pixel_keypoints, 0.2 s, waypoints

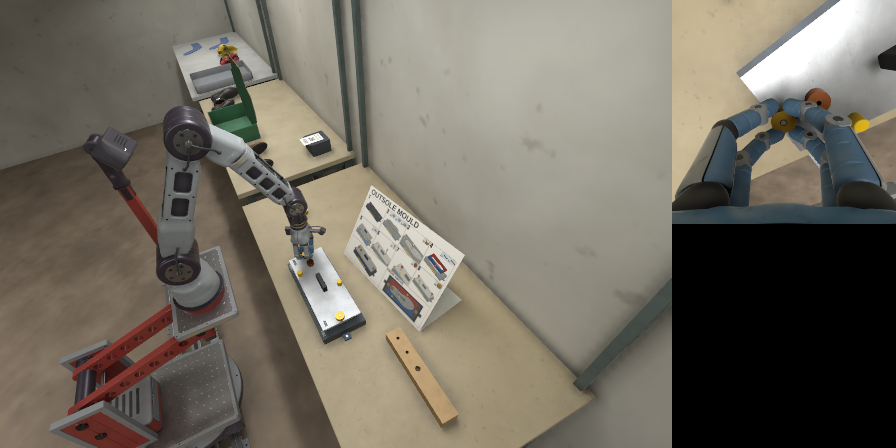R -112 109 1285, 10 71 70, -12 70 -70, 4, tips 18 -13 147, 18 7 145, -18 13 147, -18 -7 145. Base. Camera 1035, -11 -71 -69

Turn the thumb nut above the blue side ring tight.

R464509500469536503470547497t500497500i500504500m500503500r500495499 B500500500
